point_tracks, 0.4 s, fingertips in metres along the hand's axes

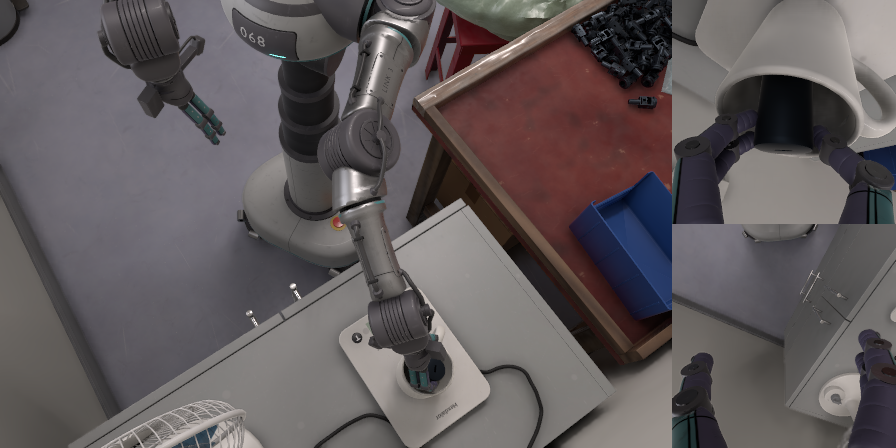R -196 -135 723, 0 36 93, 90 41 -16, 83, tips 0 -50 96, 8 49 97, -8 49 97. L 141 214 828, 37 56 74, 33 -83 46, 30, tips 0 21 96, 8 -20 97, -8 -20 97. Camera 966, 0 -36 -93
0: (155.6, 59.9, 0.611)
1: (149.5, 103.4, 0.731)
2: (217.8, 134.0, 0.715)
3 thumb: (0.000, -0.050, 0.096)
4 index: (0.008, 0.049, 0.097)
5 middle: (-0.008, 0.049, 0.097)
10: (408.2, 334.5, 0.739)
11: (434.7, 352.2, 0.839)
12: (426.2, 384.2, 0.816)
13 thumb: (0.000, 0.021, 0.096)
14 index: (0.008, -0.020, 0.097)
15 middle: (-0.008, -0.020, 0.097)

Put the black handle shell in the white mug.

0: (155.8, 59.8, 0.611)
1: (149.5, 103.3, 0.731)
2: (217.9, 133.9, 0.715)
10: (408.2, 334.5, 0.739)
11: (435.0, 351.1, 0.840)
12: (426.0, 385.3, 0.815)
13 thumb: (0.000, 0.023, 0.096)
14 index: (0.008, -0.022, 0.097)
15 middle: (-0.008, -0.022, 0.097)
